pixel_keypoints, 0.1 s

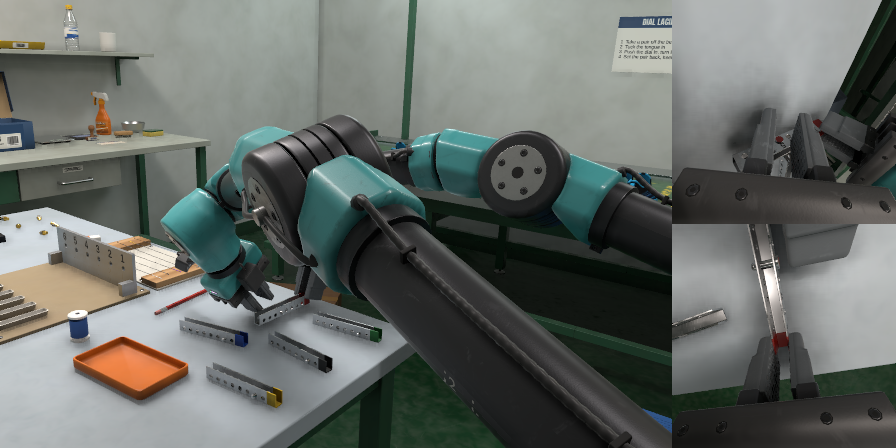R -48 118 1013, -25 97 -1, -78 -19 60, 13. L -132 126 965, 38 65 66, 51 -74 44, 18. Camera 420, 3 -96 -27

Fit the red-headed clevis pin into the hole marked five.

R489504502476604505468600498 L369530475417578482397621472
